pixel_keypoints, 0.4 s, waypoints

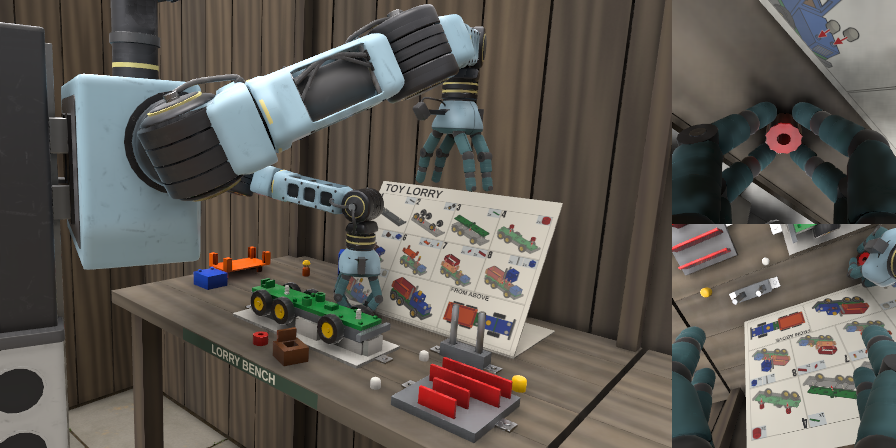R 204 -78 947, -4 98 18, -49 -18 85, 112, tips 19 -66 131, 19 66 131, -19 66 131, -19 -66 131. L 43 179 1116, -5 98 18, 100 4 5, 11, tips 19 14 131, 19 -13 131, -19 -14 131, -19 13 131. Base. Camera 389, 4 -98 -18

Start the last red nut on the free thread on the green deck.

R620327500 L523544500524628500515628500t500494500i500507500m500506500r500494500 B500500500
